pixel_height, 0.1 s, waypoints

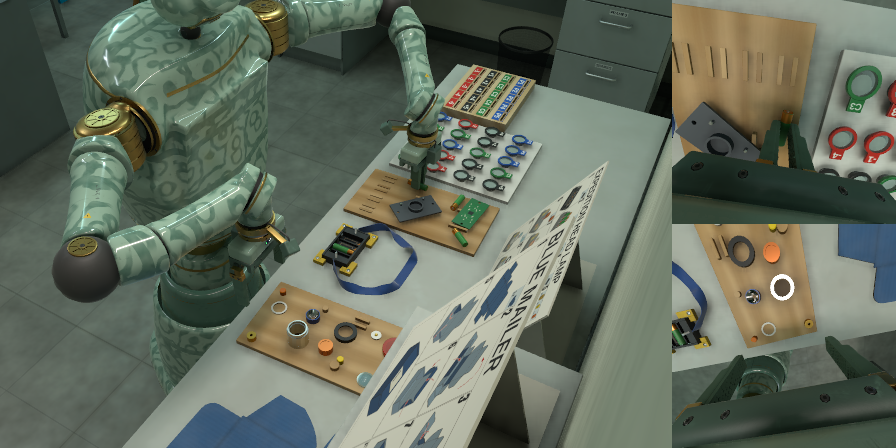R -151 920 850, -1 100 0, -48 0 -87, 110. L 179 1021 1248, 0 100 0, 58 0 81, 13. Base. Camera 1049, -1 68 73, 100 2 0

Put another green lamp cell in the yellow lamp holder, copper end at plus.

R261277129500501499500 L416177043500500500493 B500500500
